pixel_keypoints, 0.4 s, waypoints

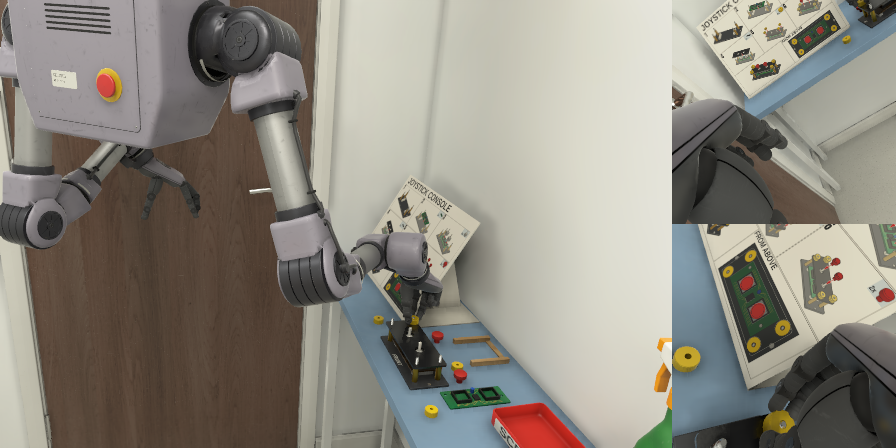R 172 208 1288, -6 94 33, 51 -25 82, 16, tips 16 32 124, 22 61 125, 5 64 125, -12 41 58, -27 38 53. L -400 -25 1379, -6 94 33, -94 7 -34, 96, tips 15 12 123, 26 -105 124, 5 -106 125, -16 -106 122, -40 -102 103. Base. Camera 1484, 6 -94 -34

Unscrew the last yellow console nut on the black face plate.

R581563498577639503574632495t499517494i499491497m500491496r500500499l500501499 L333411500310485500359481500 B500500500
